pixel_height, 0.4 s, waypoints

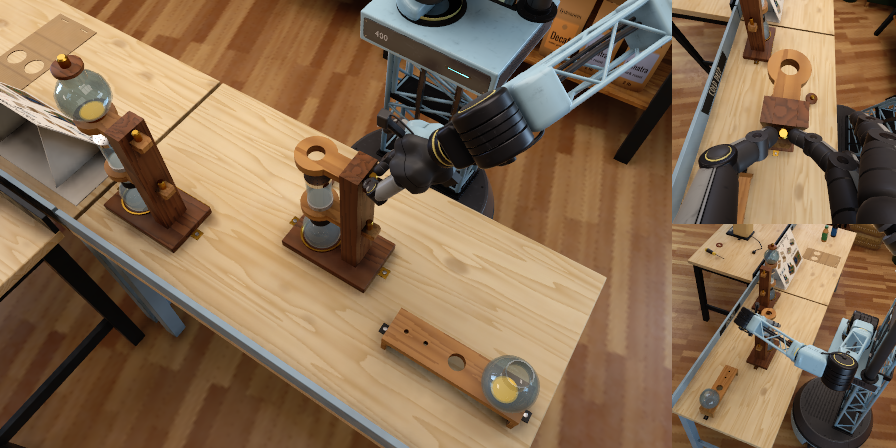R 60 766 564, -49 81 33, 50 -5 87, 12, tips 0 -20 176, 30 94 177, 0 15 178, -30 95 176. Camera 1116, -2 86 52, 100 2 0

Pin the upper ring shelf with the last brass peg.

R386176356500500500513t500493500i500511494m500508499r500510495
